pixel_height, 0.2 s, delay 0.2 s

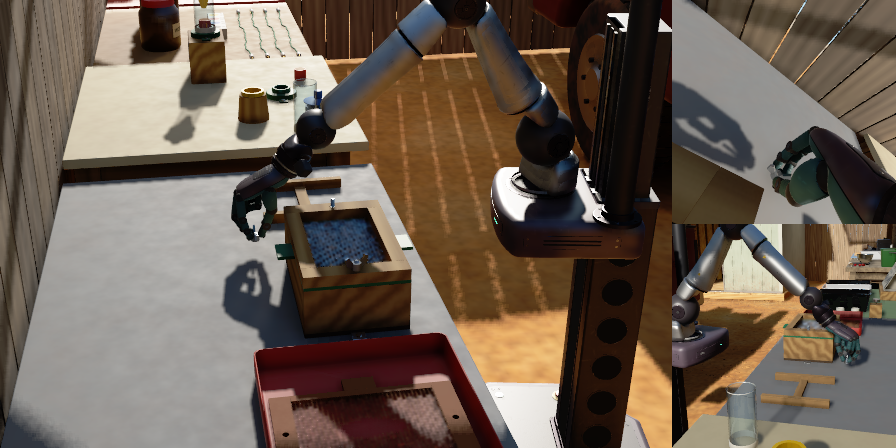R -162 826 1674, -5 100 0, -100 -5 -8, 7, tips 14 33 124, 25 56 126, 6 55 125, -10 40 58, -22 41 52. Base. Camera 870, 0 44 90, 100 0 0

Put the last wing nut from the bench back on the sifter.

R266185143500499500493t503517494i497489496m500494497r499501499l500500499 B500500500
